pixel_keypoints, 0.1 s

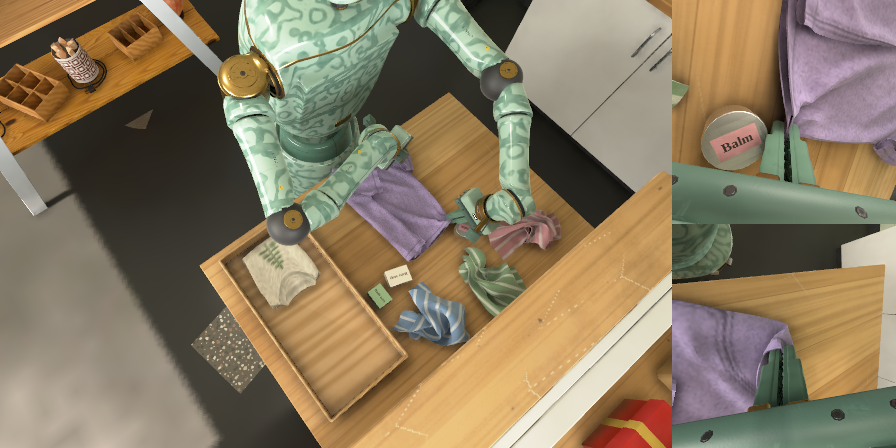R 185 -207 1116, 42 -10 90, 58 -73 -35, 2. L 312 -17 1060, -39 14 91, -57 -81 -12, 3. Base. Camera 1011, -1 -34 -94

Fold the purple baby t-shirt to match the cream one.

R551386496562393496565388498 L647477499611482498618495500 B500500500
